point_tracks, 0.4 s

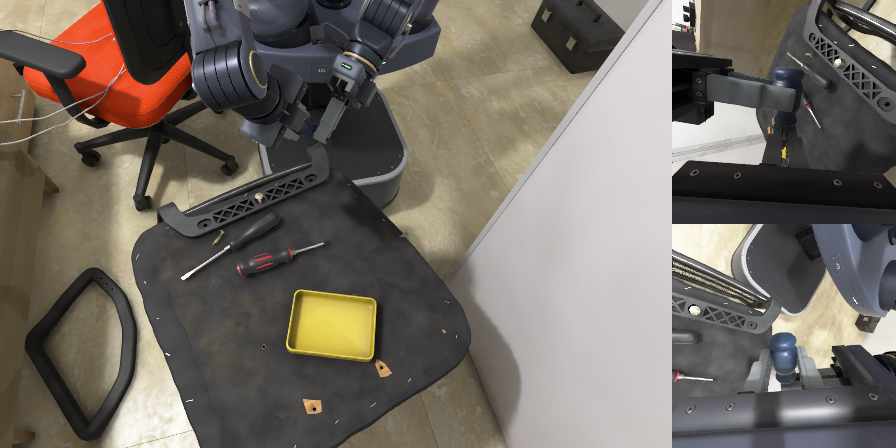R -67 -172 706, 26 1 96, 46 -88 -11, 30. L -23 -153 705, -47 88 11, 18 -3 98, 4. Camera 1275, 6 -51 -86
0: (266.3, 102.2, 0.590)
1: (289.4, 136.2, 0.709)
2: (302.7, 109.7, 0.703)
10: (354.7, 69.6, 0.692)
11: (323.1, 135.1, 0.717)
12: (320.0, 132.5, 0.693)

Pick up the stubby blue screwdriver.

0: (266.7, 102.1, 0.590)
1: (287.3, 139.8, 0.709)
2: (304.4, 106.1, 0.702)
10: (354.8, 69.5, 0.692)
11: (322.9, 134.8, 0.715)
12: (320.4, 132.6, 0.695)
